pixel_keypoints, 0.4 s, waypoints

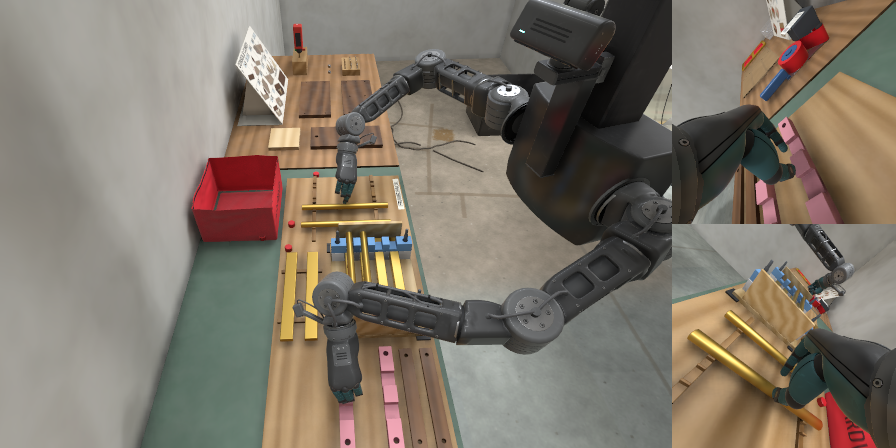R 29 -87 1292, -16 77 62, 2 63 -78, 11, tips 15 28 124, 15 66 126, 6 43 74, -10 40 66. L 21 346 854, 19 69 69, -3 -70 71, 11, tips 15 -28 124, 15 -65 125, 6 -43 74, -10 -40 66. Base. Camera 1698, -1 -71 -70

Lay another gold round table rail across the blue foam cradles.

R515424520508468516508473522t500500500i500500500m500500500r500500499 L498704500508730503509756497t500500500i499499500m500500499r500500500 B500500500
